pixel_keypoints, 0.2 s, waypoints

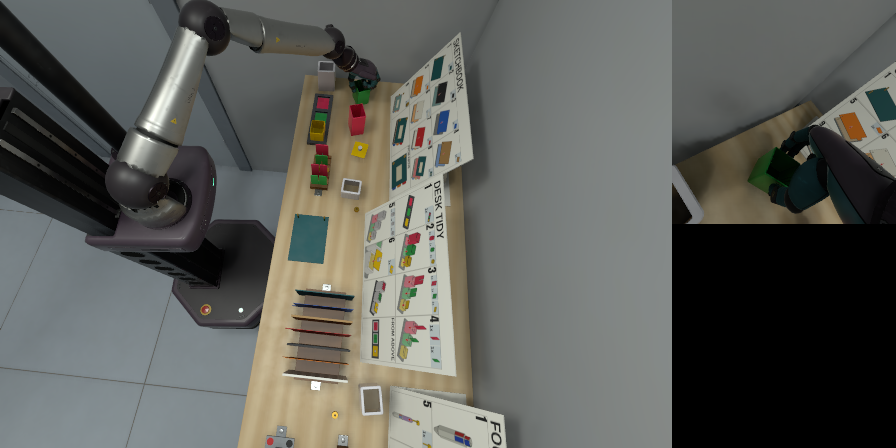R 88 -471 1064, -1 36 93, 95 -29 12, 40, tips 15 20 124, 24 75 125, 6 76 125, -10 41 66, -22 39 59. Base. Camera 881, 1 -36 -93

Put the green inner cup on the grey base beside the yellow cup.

R528251500518297501531293499t505541483i498480495m499482493r500499497l501500497 B500500500
